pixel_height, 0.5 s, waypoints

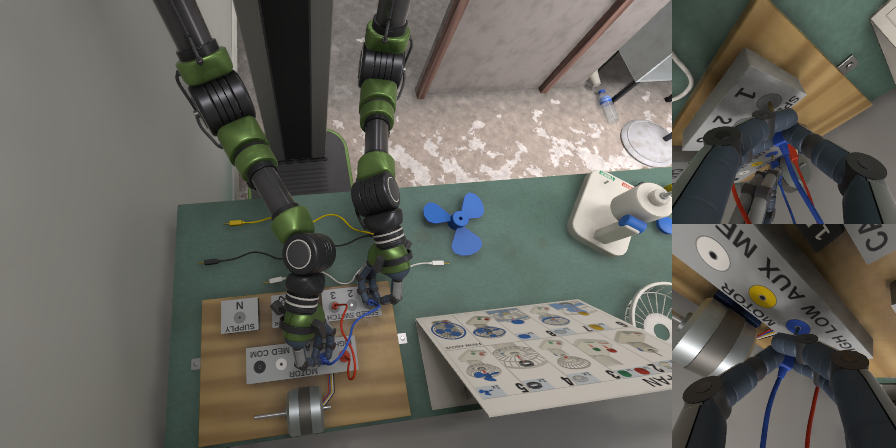R 9 700 -36, 27 79 -55, 55 34 76, 0, tips 0 -9 144, 12 -1 144, -12 13 147. L 129 700 80, -14 79 -60, 69 -36 -63, 0, tips 0 8 143, 12 2 145, -12 -14 147. Base. Camera 776, 6 94 34, 100 -6 0

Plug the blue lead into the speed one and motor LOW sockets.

R318355069499500504500t500511495i500494497m500483493 L374297068497500502500t500492497i500506497m500511496 B500500500
